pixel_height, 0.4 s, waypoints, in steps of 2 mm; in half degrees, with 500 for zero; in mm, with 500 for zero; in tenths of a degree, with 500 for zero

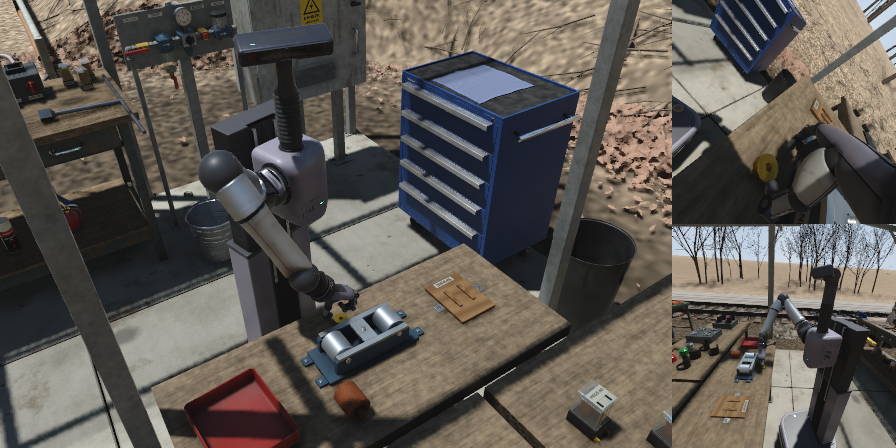R -32 980 961, 0 100 -1, 85 1 52, 30, tips 13 10 91, 13 68 91, 5 36 62, -8 34 55. Base. Camera 1870, -3 59 81, 100 4 0

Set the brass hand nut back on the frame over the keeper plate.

R342321429502500499499t500500500i500500500m500500499r500500500
